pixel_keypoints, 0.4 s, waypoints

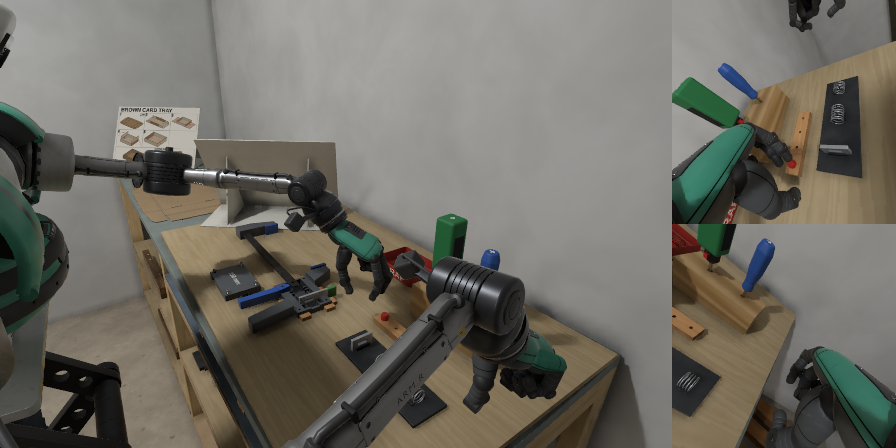R 197 212 479, -1 92 40, 85 -21 49, 21, tips 16 21 106, 17 72 107, 7 43 74, -9 40 66, -21 39 59. L 49 127 747, 5 92 39, -94 -10 33, 33, tips 15 -23 125, 23 -70 126, 6 -72 125, -10 -40 66, -21 -39 60. Base. Camera 508, 0 -92 -40

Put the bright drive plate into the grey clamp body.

R677635500649763504666746496t500507498i501492499m500500500r499500499l500500499 L524526457515608463534619455t501489498i500506499m500506499r500500499l500500499 B500500500
